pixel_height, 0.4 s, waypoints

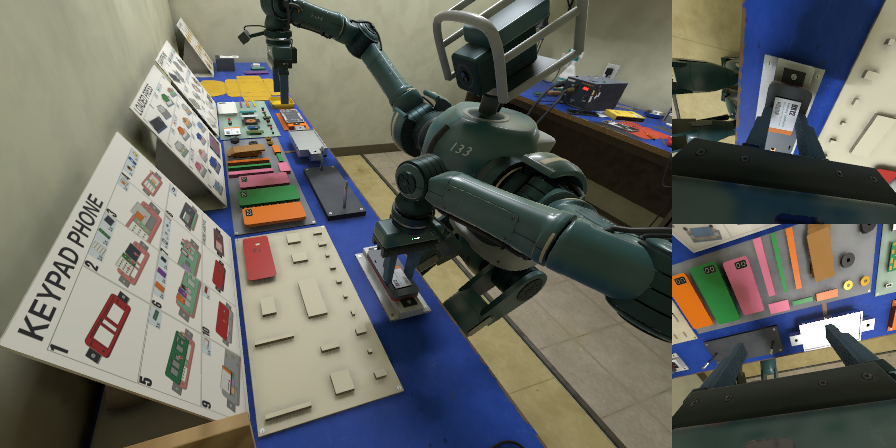R -141 250 945, 0 100 0, -30 0 95, 110. L 143 438 445, 0 100 1, -95 0 -32, 33. Base. Camera 480, 3 59 81, 100 -5 0

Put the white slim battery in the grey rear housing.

R280092230 L397273042500501500505
